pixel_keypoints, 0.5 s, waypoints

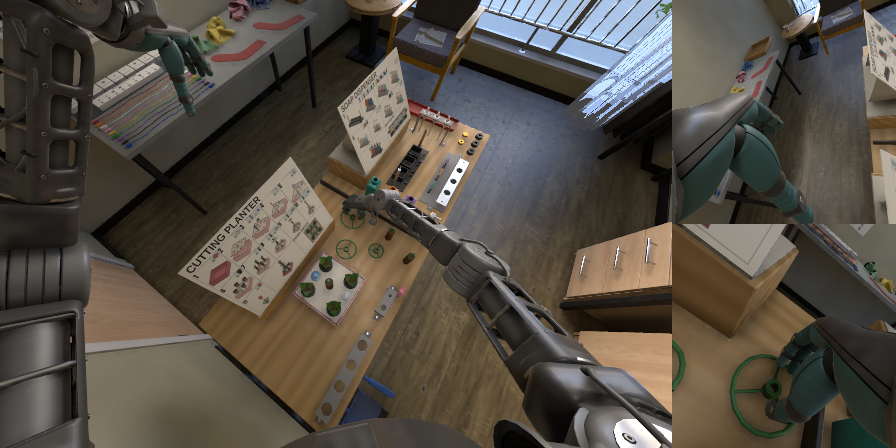R 76 -41 954, 0 41 91, -84 -50 22, 44, tips 15 17 125, 24 77 126, 6 76 125, -10 40 66. L -270 -265 439, 0 41 91, -1 91 -41, 96, tips 15 12 123, 21 -106 124, 4 -106 125, -13 -107 122. Base. Head -10 66. Camera 893, 0 -41 -91

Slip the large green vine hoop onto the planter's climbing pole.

R518467523521491523511484518t500509500i499488500m500490500r500500500 L317181500 B500500500 E501500
